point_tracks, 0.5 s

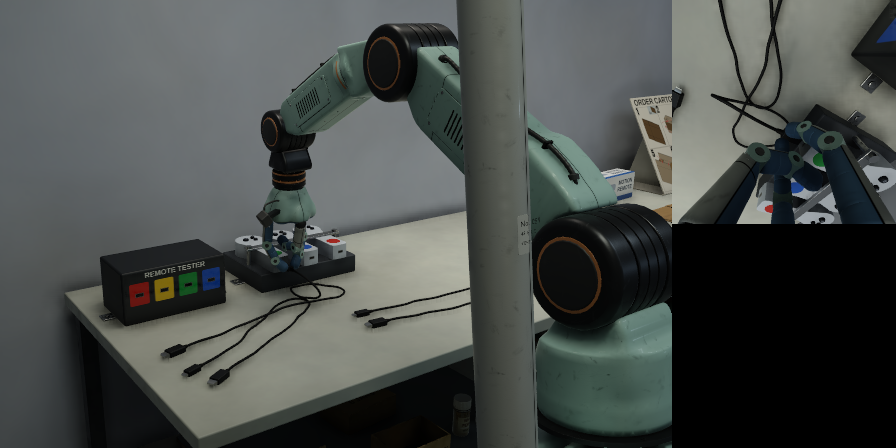R -85 72 1362, -1 94 34, -58 -28 77, 19, tips 0 28 103, 11 4 148, -12 4 148. Base. Camera 525, 1 -96 -29
0: (288.3, 200.3, 1.321)
1: (294.8, 265.5, 1.347)
2: (283.6, 258.7, 1.377)
3: (0.000, 0.028, 0.103)
4: (0.011, 0.004, 0.148)
5: (-0.012, 0.004, 0.148)
base: (0.000, 0.000, 0.000)

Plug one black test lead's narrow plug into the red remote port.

0: (287.0, 200.7, 1.326)
1: (293.1, 265.4, 1.353)
2: (282.7, 259.0, 1.381)
4: (-0.011, 0.002, 0.136)
5: (0.009, 0.002, 0.137)
